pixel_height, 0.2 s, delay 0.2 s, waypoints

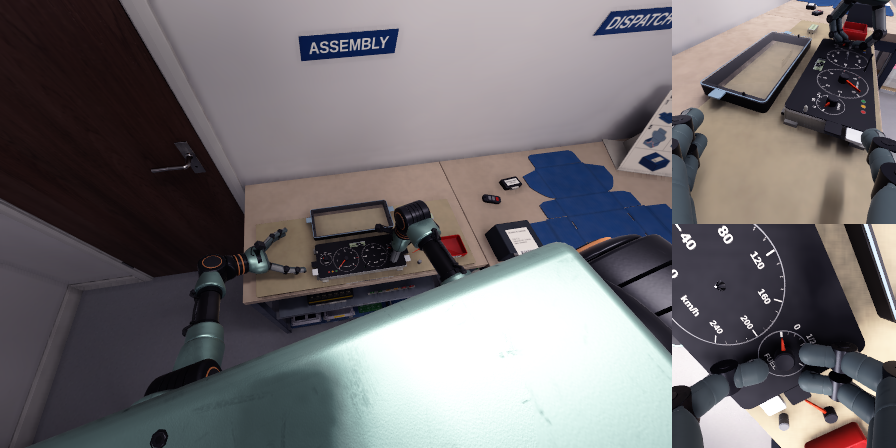R 197 789 353, 2 100 5, 32 -5 95, 22, tips 0 -20 130, 12 19 131, -12 18 130. L -142 750 334, 79 42 44, 49 0 -87, 126, tips 0 75 145, 12 -74 147, -12 -74 147. Base. Head -20 60. Camera 828, 0 87 50, 100 0 0

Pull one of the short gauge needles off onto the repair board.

R394249038500499500490t500506500i500495500m500495501 L290250078500500500500t500500500 B500500500 E500500
